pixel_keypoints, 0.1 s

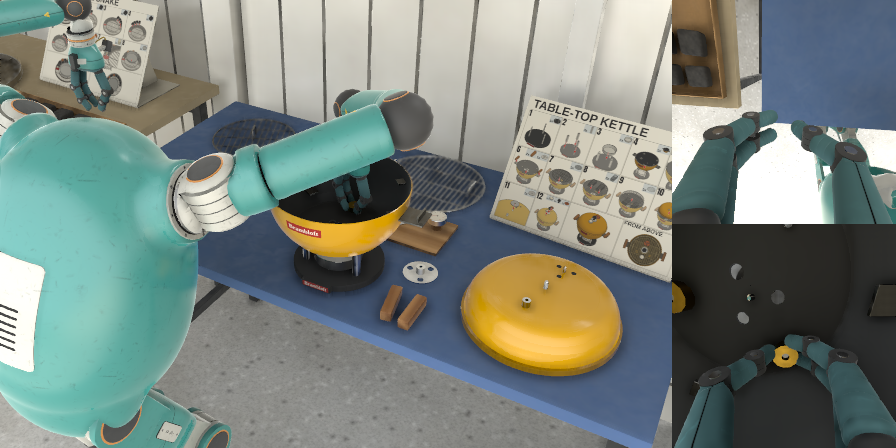R 37 -42 1587, 2 82 58, -57 -46 67, 14, tips 0 -17 144, 12 9 146, -12 19 146. L -562 -283 1704, 1 82 57, 87 27 -41, 14, tips 0 16 145, 12 -15 146, -12 -15 146. Base. Camera 987, -1 -82 -57

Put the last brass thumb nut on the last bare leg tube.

R515399500518473503513467498t500524488i500486494m500479491 L250246500267321499255317501t500500500i500500500m500500500 B500500500
